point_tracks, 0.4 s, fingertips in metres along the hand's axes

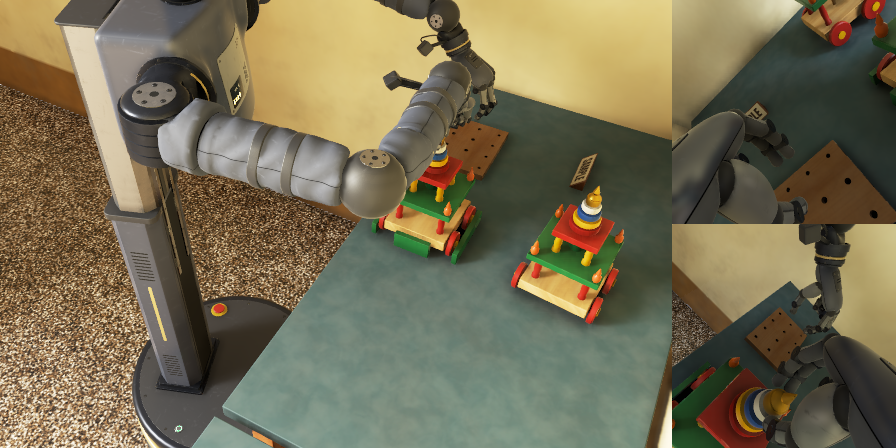R 205 -172 1357, 0 71 71, 29 -68 68, 29, tips 15 25 124, 24 69 126, 6 70 125, -10 41 66, -21 39 59. L 310 -268 1594, 0 70 72, -79 -43 43, 40, tips 15 -19 124, 24 -74 125, 7 -74 125, -10 -40 66, -22 -39 59. Base. Camera 1101, 0 -70 -71
0: (445.3, 84.4, 1.272)
1: (436.0, 143.4, 1.341)
2: (440.6, 128.6, 1.374)
3 thumb: (0.015, 0.025, 0.124)
4 index: (0.024, 0.069, 0.126)
5 middle: (0.006, 0.070, 0.125)
6 ring: (-0.010, 0.041, 0.066)
7 little: (-0.021, 0.039, 0.059)
10: (475.8, 62.9, 1.508)
11: (457.2, 103.0, 1.607)
12: (479.7, 112.2, 1.582)
13 thumb: (0.015, -0.019, 0.124)
14 index: (0.024, -0.074, 0.125)
15 middle: (0.007, -0.074, 0.125)
16 ring: (-0.010, -0.040, 0.066)
17 little: (-0.022, -0.039, 0.059)
base: (0.000, 0.000, 0.000)

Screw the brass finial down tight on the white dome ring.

0: (445.4, 84.3, 1.273)
1: (445.0, 142.7, 1.342)
2: (432.3, 128.8, 1.374)
4 index: (0.024, 0.068, 0.125)
10: (475.8, 62.9, 1.509)
11: (457.3, 103.0, 1.607)
12: (479.6, 112.3, 1.582)
16 ring: (-0.010, -0.041, 0.066)
17 little: (-0.021, -0.039, 0.059)
